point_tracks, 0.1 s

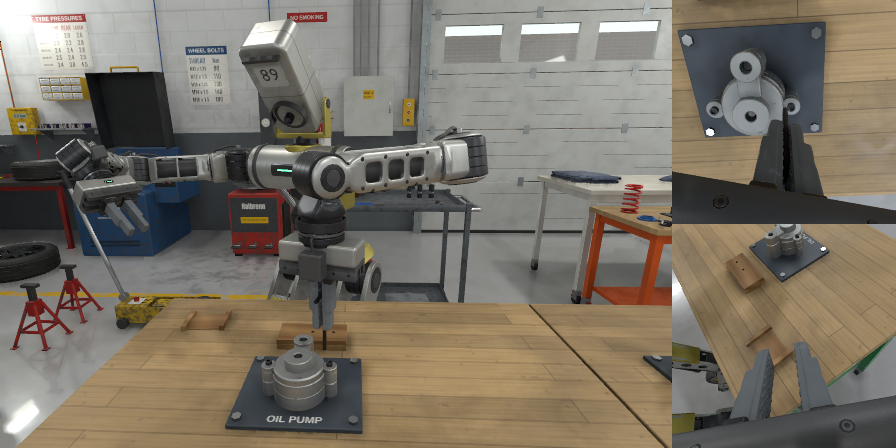R -403 5 743, 68 71 -19, -47 23 -85, 21. L -19 138 535, 1 97 25, 94 7 -32, 5. Base. Camera 404, -1 -97 -26
0: (101.0, 184.7, 0.765)
1: (143.8, 223.3, 0.760)
2: (125.0, 228.0, 0.725)
10: (320.7, 239.0, 0.506)
11: (330.1, 319.5, 0.532)
12: (314.3, 316.9, 0.539)
base: (0.000, 0.000, 0.000)

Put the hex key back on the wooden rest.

0: (103.4, 183.9, 0.769)
1: (146.6, 222.1, 0.765)
2: (126.6, 227.1, 0.728)
10: (309.0, 226.5, 0.520)
11: (317.9, 304.5, 0.549)
12: (304.6, 304.2, 0.550)
